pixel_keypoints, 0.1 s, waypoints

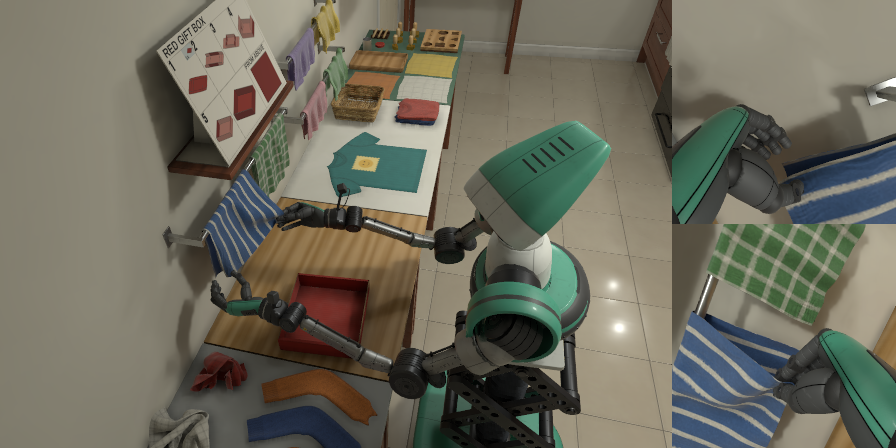R -168 -19 1520, -87 26 -41, -48 -40 78, 0, tips 14 44 124, 22 50 126, 2 48 124, -12 47 122, -28 49 110. L -303 153 1388, -52 -68 52, 85 -50 19, 40, tips 15 -19 124, 21 -74 126, 4 -74 125, -12 -74 122, -27 -77 109. Base. Camera 1303, -6 -73 -68

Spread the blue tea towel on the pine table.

R486466488452483488449479489t508541474i496473486m503490494r500500500l500501500 L408633500400573501378592500t500501501i500499500 B500500500
